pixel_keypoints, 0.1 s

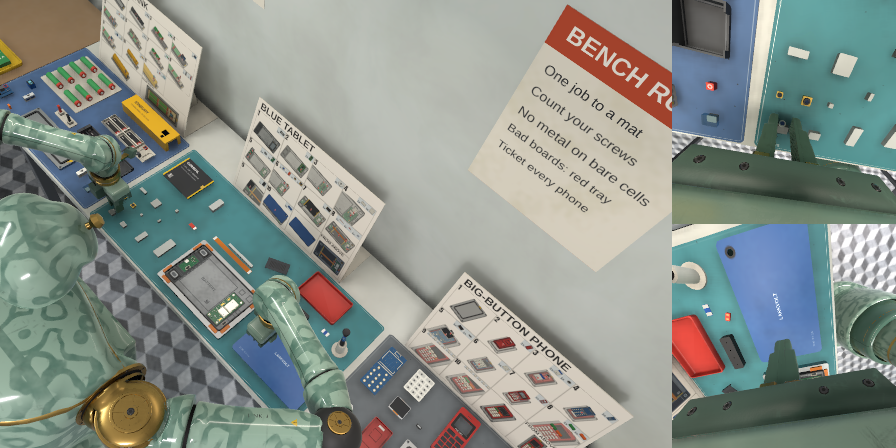R -148 255 1242, -15 53 84, -69 55 -47, 0. L -577 -52 1430, -16 53 83, 72 64 -27, 18. Base. Camera 1282, 15 -53 -84

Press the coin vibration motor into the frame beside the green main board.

R438635500 L272430503285478503276464503 B500500500
